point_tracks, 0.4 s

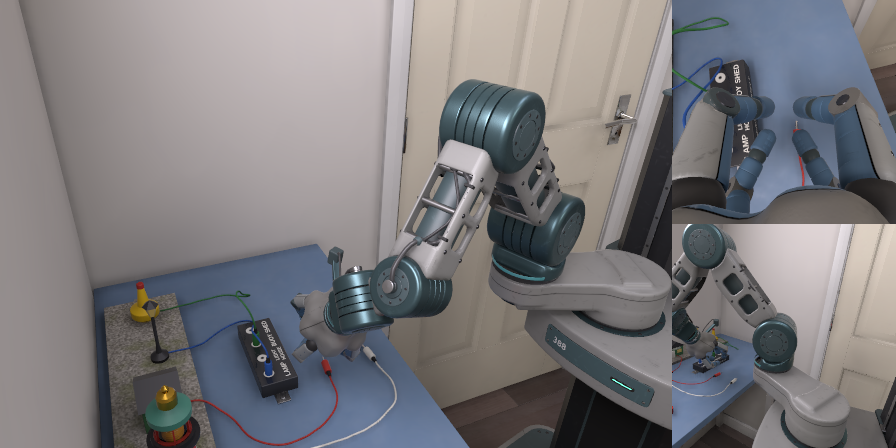R -28 183 932, -24 32 92, 72 69 -5, 34, tips 0 -27 158, 26 0 157, 0 26 157, -26 0 157. Camera 699, 1 -87 -48
0: (335.5, 318.6, 0.822)
1: (307.5, 318.7, 0.934)
2: (330.1, 340.7, 0.931)
3: (0.000, -0.027, 0.158)
4: (0.026, 0.000, 0.157)
5: (0.000, 0.026, 0.157)
6: (-0.026, 0.000, 0.157)

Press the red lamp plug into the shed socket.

0: (342.5, 338.8, 0.826)
1: (312.1, 331.6, 0.938)
2: (337.6, 349.6, 0.941)
5: (0.000, 0.027, 0.157)
6: (-0.027, 0.000, 0.157)
